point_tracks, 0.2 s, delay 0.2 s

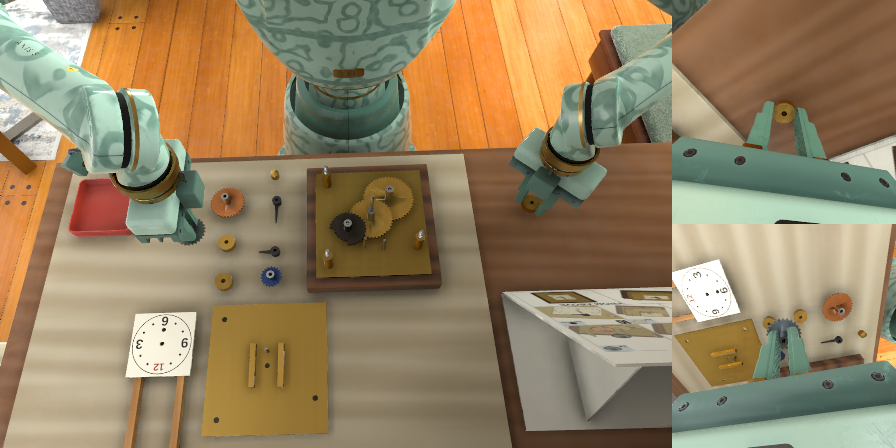R -198 3 635, 3 43 90, -3 -90 44, 11. L 308 -36 752, 3 45 89, 74 59 -32, 26. Base. Camera 706, -3 -44 -90
0: (152.1, 178.6, 0.527)
1: (184.4, 236.1, 0.628)
2: (186.9, 215.2, 0.642)
10: (562.1, 156.4, 0.644)
11: (544.5, 208.5, 0.744)
12: (519.0, 191.6, 0.759)
base: (0.000, 0.000, 0.000)

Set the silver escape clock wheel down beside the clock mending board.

0: (133.8, 206.0, 0.582)
1: (166.3, 251.4, 0.686)
2: (168.0, 238.6, 0.694)
10: (562.0, 156.4, 0.644)
11: (537.2, 203.6, 0.748)
12: (526.1, 196.3, 0.755)
